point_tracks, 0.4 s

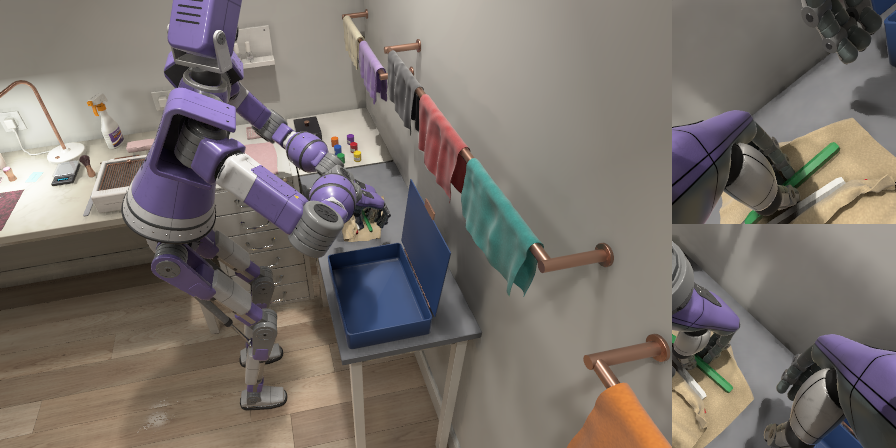R 100 -5 1431, 6 75 65, 92 -30 26, 36, tips 15 21 125, 21 72 126, 4 73 126, -13 73 122. L 98 -27 1584, 6 76 65, -99 10 -3, 8, tips 16 -34 125, 21 -58 126, 4 -56 126, -13 -53 122. Base. Camera 1757, -6 -75 -65
0: (367.7, 189.2, 1.353)
1: (360.0, 224.2, 1.424)
2: (376.9, 218.5, 1.439)
3: (0.015, 0.021, 0.125)
4: (0.021, 0.072, 0.126)
5: (0.004, 0.073, 0.126)
6: (-0.013, 0.073, 0.122)
10: (363.8, 185.4, 1.506)
11: (360.3, 215.2, 1.583)
12: (368.7, 214.4, 1.584)
13: (0.016, -0.034, 0.125)
14: (0.021, -0.058, 0.126)
15: (0.004, -0.056, 0.126)
16: (-0.013, -0.053, 0.122)
base: (0.000, 0.000, 0.000)

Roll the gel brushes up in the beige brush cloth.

3: (0.015, 0.021, 0.124)
4: (0.021, 0.073, 0.126)
10: (363.6, 185.9, 1.506)
11: (361.3, 215.6, 1.584)
12: (367.3, 215.0, 1.584)
13: (0.015, -0.047, 0.121)
14: (0.021, -0.053, 0.124)
15: (0.004, -0.054, 0.125)
16: (-0.013, -0.051, 0.121)
